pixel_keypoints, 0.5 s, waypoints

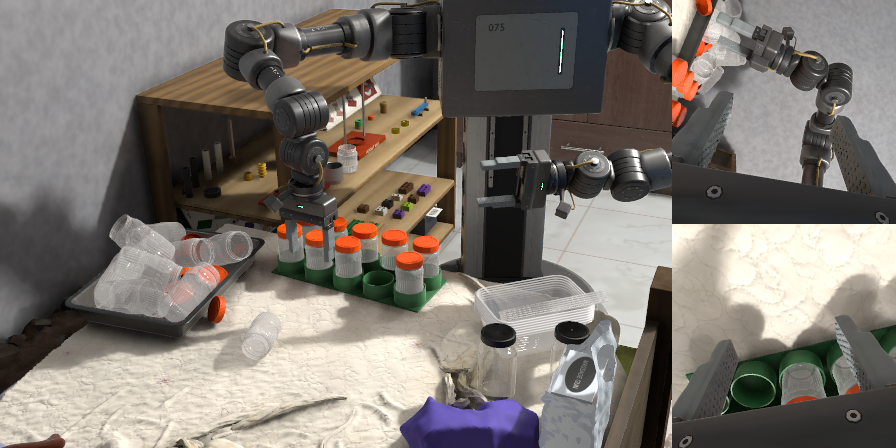R -50 53 1682, 5 90 43, -82 -20 53, 76. L 290 -78 1625, -99 9 -9, -2 -80 -61, 76. Base. Camera 923, -5 -90 -44

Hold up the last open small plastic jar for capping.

R421510437450601443402594428 L706431500 B500500500
